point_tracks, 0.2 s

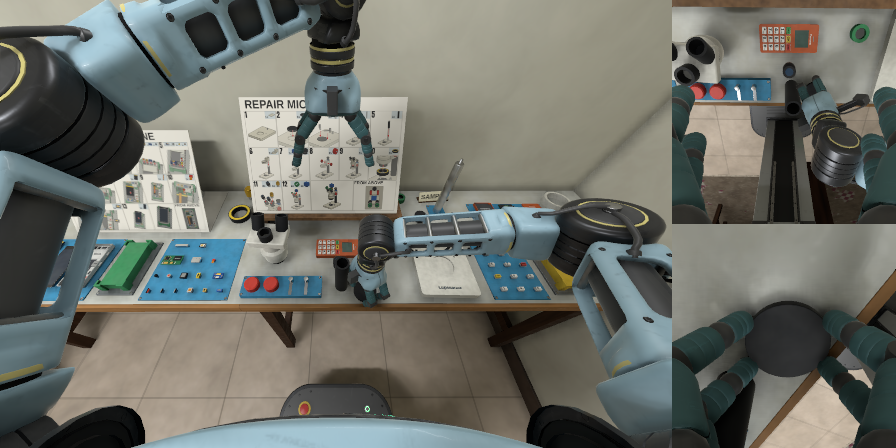R 75 167 584, 0 64 77, 50 67 -56, 44, tips 19 -27 130, 19 33 131, -19 33 131, -19 -27 131. L -5 -129 413, 0 64 77, 100 0 0, 112, tips 19 66 131, 19 -66 131, -19 -66 131, -19 66 131. Base. Head 0 50. Camera 1369, 0 -64 -77
0: (368.9, 264.3, 0.491)
1: (356.9, 277.4, 0.601)
2: (370.8, 297.7, 0.566)
3: (0.019, -0.027, 0.130)
4: (0.019, 0.033, 0.131)
5: (-0.019, 0.033, 0.131)
6: (-0.019, -0.027, 0.131)
10: (331.6, 79.2, 0.322)
11: (367.9, 153.0, 0.414)
12: (296.6, 153.0, 0.413)
13: (0.019, 0.066, 0.131)
14: (0.019, -0.066, 0.131)
15: (-0.019, -0.066, 0.131)
16: (-0.019, 0.066, 0.131)
base: (0.000, 0.000, 0.000)
head: (-0.001, 0.872)

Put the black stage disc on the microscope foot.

0: (369.8, 261.3, 0.481)
1: (358.9, 277.3, 0.587)
2: (369.9, 293.0, 0.560)
3: (0.019, -0.023, 0.129)
4: (0.019, 0.024, 0.129)
5: (-0.019, 0.023, 0.129)
6: (-0.019, -0.019, 0.129)
10: (331.7, 79.3, 0.322)
11: (367.9, 153.0, 0.414)
12: (296.7, 153.0, 0.414)
head: (-0.003, 0.871)
